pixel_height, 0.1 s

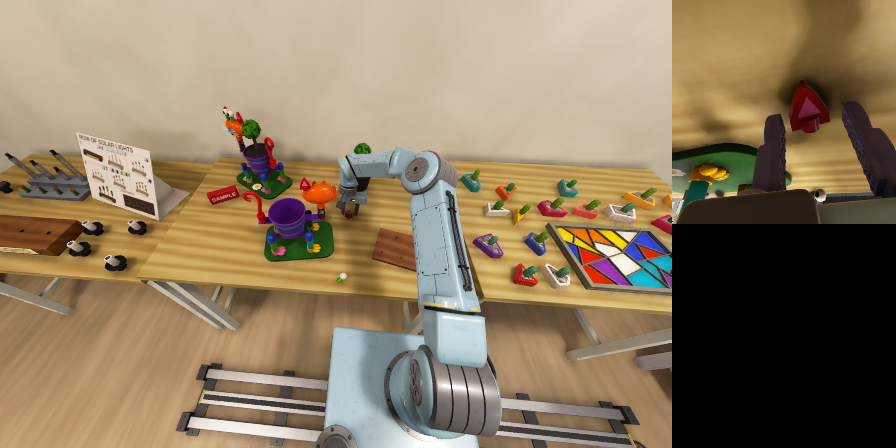R 35 669 609, -9 97 -22, 99 7 -9, 41. Base. Camera 693, 0 78 63, 100 0 0

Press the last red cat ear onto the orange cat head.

R344212016501500500500
